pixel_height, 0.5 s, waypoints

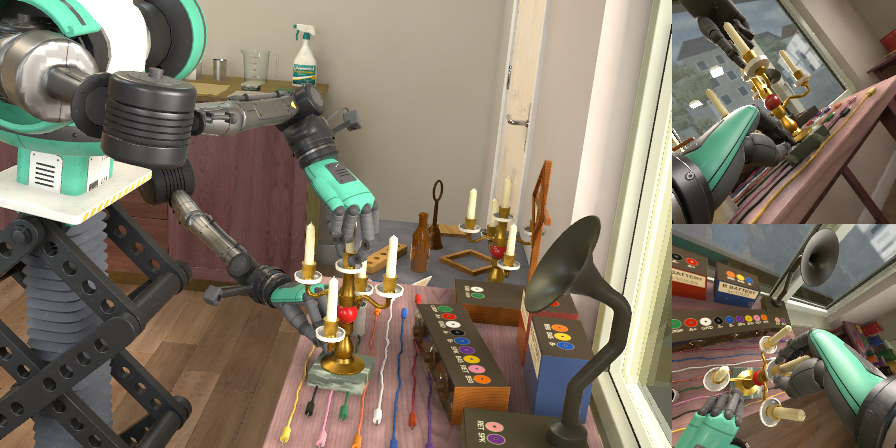R 45 431 1141, 1 100 0, 72 0 -69, 13, tips 15 33 124, 24 61 125, 7 61 125, -10 42 56, -22 42 51. L 23 602 1179, 54 64 -55, -45 77 46, 0, tips 15 -47 122, 24 -51 126, 5 -50 125, -10 -43 56, -22 -42 51. Base. Camera 703, 2 32 95, 100 -6 0

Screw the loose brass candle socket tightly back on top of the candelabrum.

R350252273499541501487t502513496i499495498m500495498r500500500l500500500 L327346100t502494498i498507497m500506496r500500499l500500500 B500500500
